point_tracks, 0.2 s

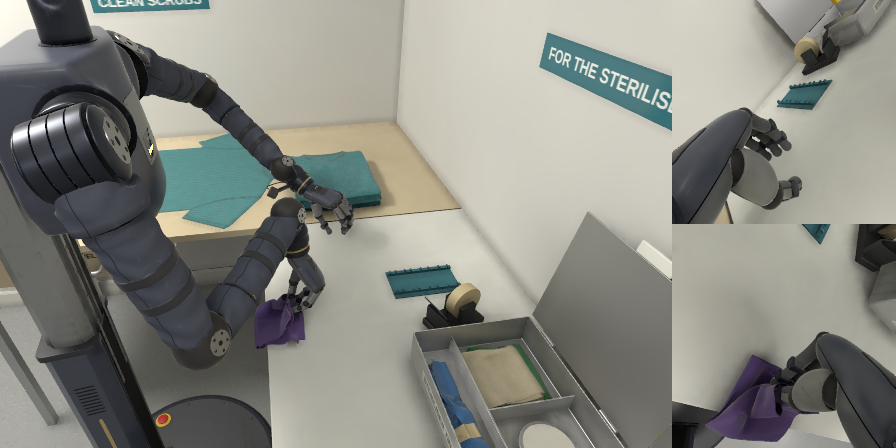R -96 178 1014, -46 82 34, 89 42 20, 0, tips 14 39 126, 22 51 126, 3 49 127, -13 47 122, -27 49 109. L 1 15 1231, 32 86 40, -84 7 53, 34, tips 15 -22 124, 21 -71 126, 4 -72 125, -12 -72 122, -28 -74 109. Base. Camera 1611, -1 -83 -56
0: (316.5, 259.7, 0.973)
1: (288.8, 299.4, 1.012)
2: (296.7, 302.8, 1.016)
3: (0.014, 0.039, 0.126)
4: (0.022, 0.051, 0.126)
5: (0.003, 0.049, 0.127)
6: (-0.013, 0.047, 0.122)
7: (-0.027, 0.049, 0.109)
10: (320.8, 189.9, 1.183)
11: (327.2, 229.1, 1.245)
12: (343.7, 227.8, 1.216)
13: (0.015, -0.022, 0.124)
14: (0.021, -0.071, 0.126)
15: (0.004, -0.072, 0.125)
16: (-0.012, -0.072, 0.122)
17: (-0.028, -0.074, 0.109)
base: (0.000, 0.000, 0.000)

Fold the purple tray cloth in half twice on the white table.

0: (317.7, 260.0, 0.975)
1: (289.2, 299.5, 1.014)
2: (297.1, 303.2, 1.017)
3: (0.016, 0.054, 0.122)
4: (0.021, 0.042, 0.122)
5: (0.004, 0.044, 0.124)
10: (320.7, 189.9, 1.183)
11: (327.3, 229.0, 1.245)
12: (343.6, 227.8, 1.216)
15: (0.004, -0.072, 0.126)
17: (-0.027, -0.073, 0.109)
